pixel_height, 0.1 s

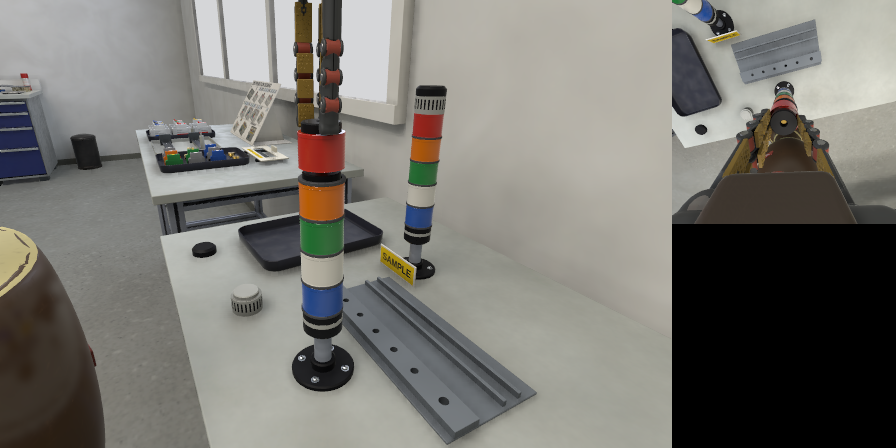R -15 47 430, -1 100 0, 28 0 -96, 43. Camera 405, 0 39 92, 100 -1 0

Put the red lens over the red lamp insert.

R321125343500500500491
